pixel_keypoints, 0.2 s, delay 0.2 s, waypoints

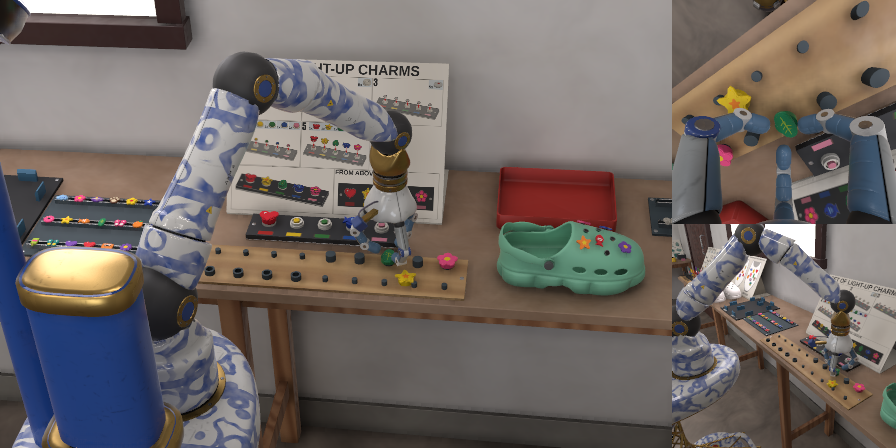R 98 52 2017, 3 82 58, -36 -53 77, 35, tips 0 -25 132, 22 13 132, -22 12 133. Base. Camera 1236, -4 -81 -58

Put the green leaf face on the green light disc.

R553467503558560504547537502t500500500i500500500m500500500 B500501500
